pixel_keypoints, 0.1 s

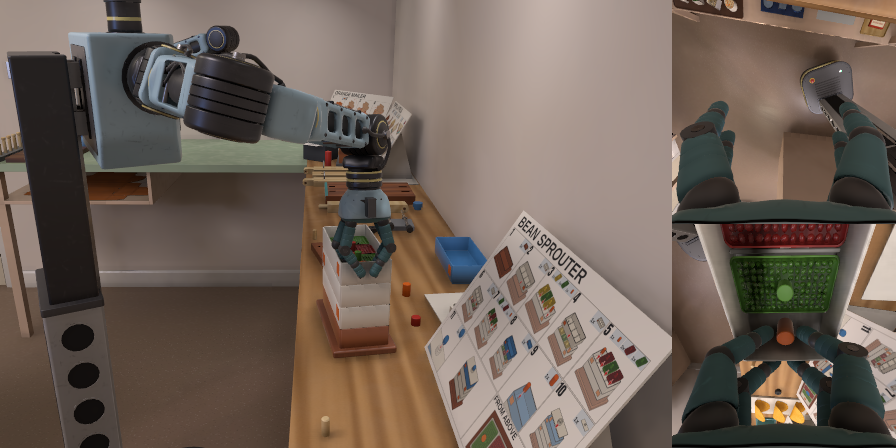R 49 72 948, 2 99 17, 98 -5 17, 22, tips 19 -18 131, 19 21 131, -19 11 131, -19 -11 131. L -294 -268 1512, -1 94 33, 16 33 -93, 112, tips 19 66 131, 19 -66 131, -19 -66 131, -19 66 131. Base. Camera 543, 1 -95 -32

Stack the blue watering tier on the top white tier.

R528433492514541491544538493t500496500i500504500m500511500r500489500 L389283500391357500392345500i500500500m500500500 B500500500
